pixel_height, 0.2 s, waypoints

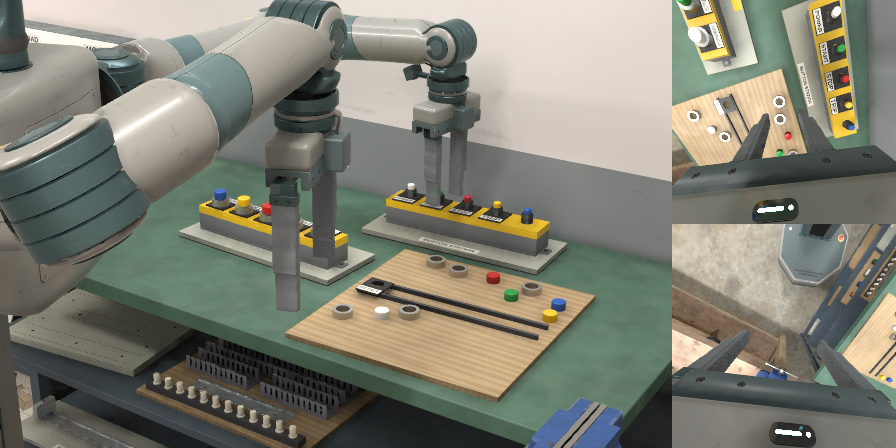R -34 509 1100, 0 100 0, 25 0 97, 128. L 182 678 1783, 0 100 0, 67 -1 75, 53. Base. Camera 820, 0 38 92, 100 0 0

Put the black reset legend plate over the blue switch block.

R306270311500500500500 L435195141500475500500 B500500500
